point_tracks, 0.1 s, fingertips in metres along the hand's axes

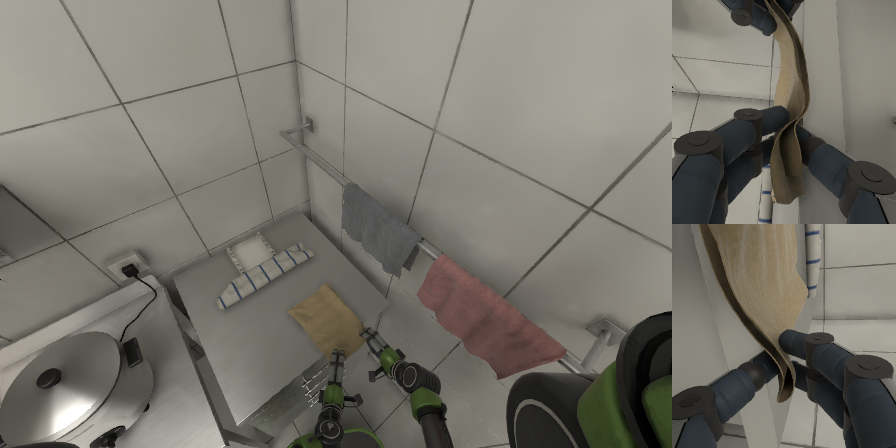R 97 362 896, -57 -44 69, -14 -78 -61, 0, tips 0 -7 146, 12 5 148, -12 4 147. L 8 418 867, 13 -72 68, 1 69 72, 0, tips 0 6 147, 12 -5 148, -12 -5 148. Base. Head -8 48. Camera 1213, 0 -67 -74
0: (390.9, 362.5, 0.813)
1: (364.9, 335.2, 0.902)
2: (364.5, 331.9, 0.890)
3 thumb: (0.000, -0.007, 0.146)
4 index: (0.012, 0.005, 0.148)
5 middle: (-0.012, 0.004, 0.147)
10: (332.4, 398.7, 0.785)
11: (337.5, 355.9, 0.875)
12: (337.4, 353.7, 0.860)
13 thumb: (0.000, 0.006, 0.147)
14 index: (0.012, -0.005, 0.148)
15 middle: (-0.012, -0.005, 0.148)
base: (0.000, 0.000, 0.000)
head: (-0.139, 0.838)

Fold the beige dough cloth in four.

0: (388.1, 355.1, 0.795)
1: (363.8, 330.6, 0.894)
2: (362.7, 326.7, 0.884)
3 thumb: (0.000, 0.011, 0.137)
4 index: (0.012, -0.011, 0.140)
5 middle: (-0.012, -0.009, 0.140)
10: (330.4, 393.5, 0.761)
11: (336.2, 351.7, 0.857)
12: (335.6, 348.8, 0.844)
13 thumb: (0.000, -0.014, 0.136)
14 index: (0.012, 0.011, 0.140)
15 middle: (-0.012, 0.013, 0.140)
head: (-0.142, 0.838)
